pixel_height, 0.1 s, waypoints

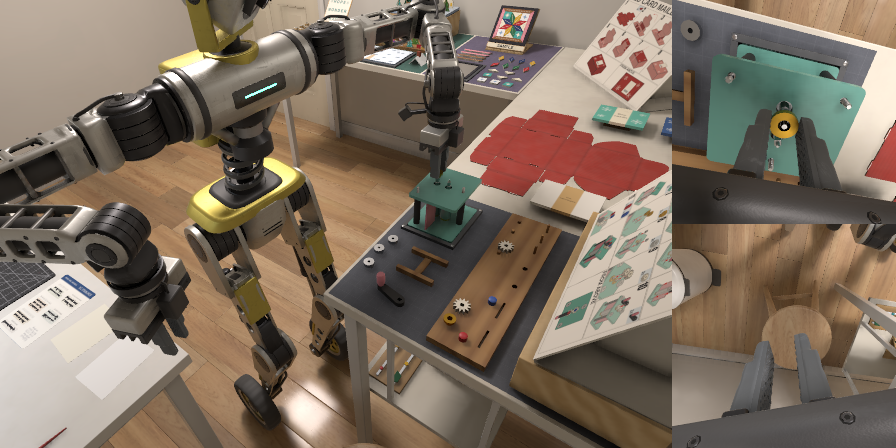R -283 521 370, 0 100 0, 26 0 97, 20. L 195 567 840, 0 100 0, 62 0 79, 23. Base. Camera 715, -5 65 76, 100 8 0

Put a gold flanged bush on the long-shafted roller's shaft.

R174337195500500500500 L437172137500500500477 B500500500
